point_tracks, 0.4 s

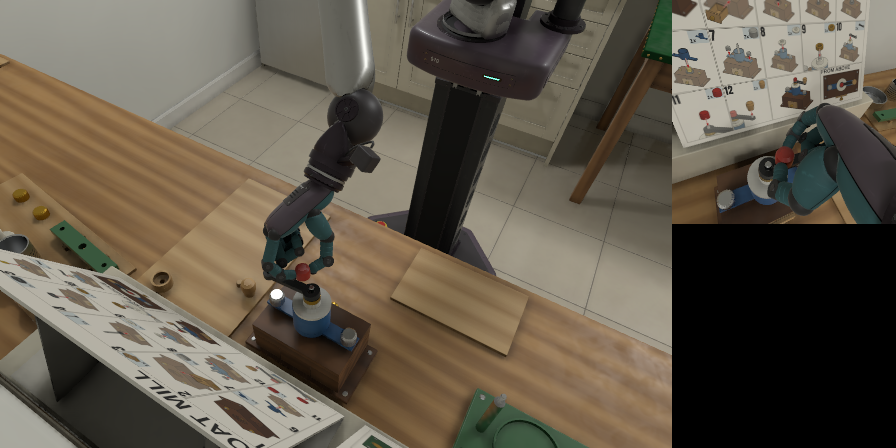R -47 76 663, 14 93 33, -94 23 -24, 9, tips 18 30 107, 18 62 108, 6 45 63, -10 42 56, -22 42 51. Base. Camera 730, 3 -67 -74
0: (287.0, 196.4, 0.624)
1: (311.3, 274.1, 0.667)
2: (292.0, 279.2, 0.660)
3: (0.018, 0.030, 0.107)
4: (0.018, 0.062, 0.108)
5: (0.006, 0.045, 0.063)
6: (-0.010, 0.042, 0.056)
7: (-0.022, 0.042, 0.051)
base: (0.000, 0.000, 0.000)

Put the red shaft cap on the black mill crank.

0: (291.9, 201.2, 0.621)
1: (313.0, 279.9, 0.662)
2: (299.5, 283.5, 0.657)
3: (0.018, 0.038, 0.103)
4: (0.020, 0.052, 0.103)
5: (0.007, 0.044, 0.063)
6: (-0.011, 0.042, 0.057)
7: (-0.021, 0.042, 0.051)
